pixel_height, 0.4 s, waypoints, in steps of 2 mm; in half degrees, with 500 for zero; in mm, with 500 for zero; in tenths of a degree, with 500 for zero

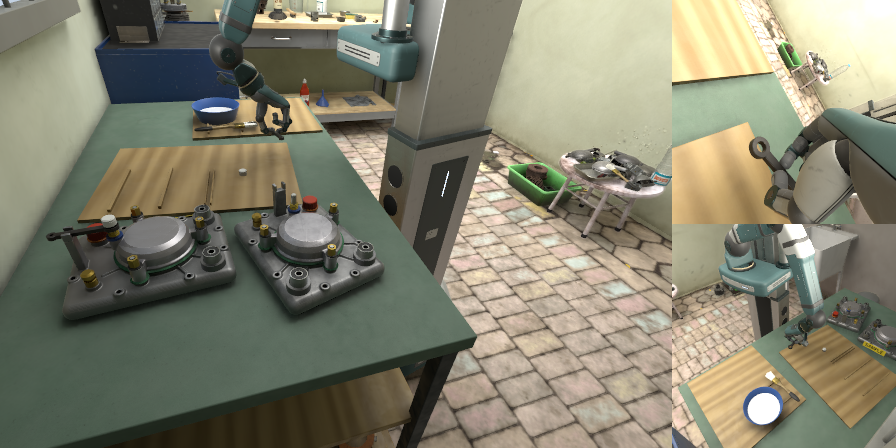R -141 390 928, 6 98 -18, 83 5 55, 0, tips 18 35 107, 19 56 108, 7 45 63. Base. Camera 1251, 3 59 81, 100 -6 0

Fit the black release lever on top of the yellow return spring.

R278126445465451514501t501512493i503489493m500500500 B500500500
